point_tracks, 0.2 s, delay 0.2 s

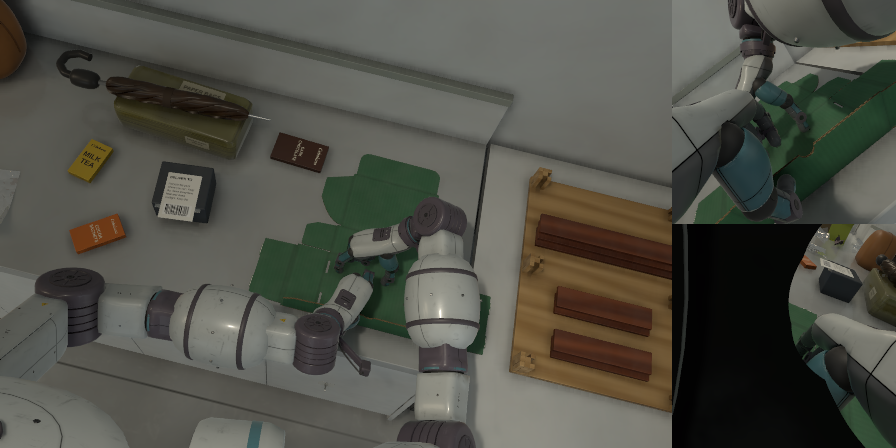R 62 113 1416, -14 60 79, -97 -26 3, 57, tips 21 6 153, 21 112 154, 9 54 90. L 37 173 1344, 1 24 97, -44 88 -21, 27, tips 24 -25 134, 25 -90 135, 9 -54 93. Base. Camera 1342, 9 -42 -90
0: (371.8, 242.2, 1.322)
1: (378.6, 277.3, 1.415)
2: (345.9, 268.5, 1.417)
3: (0.021, 0.006, 0.153)
4: (0.021, 0.112, 0.154)
5: (0.009, 0.054, 0.090)
10: (352.8, 296.6, 1.227)
11: (347.3, 313.5, 1.339)
12: (356.8, 293.7, 1.349)
13: (0.024, -0.025, 0.134)
14: (0.025, -0.090, 0.135)
15: (0.009, -0.054, 0.093)
base: (0.000, 0.000, 0.000)

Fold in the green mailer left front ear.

0: (397.9, 255.6, 1.302)
1: (403.7, 285.1, 1.403)
2: (371.3, 274.0, 1.408)
4: (0.022, 0.111, 0.155)
5: (0.009, 0.054, 0.093)
10: (316.6, 307.4, 1.243)
11: (313.2, 324.6, 1.354)
12: (321.0, 302.4, 1.366)
13: (0.024, -0.023, 0.134)
14: (0.024, -0.092, 0.135)
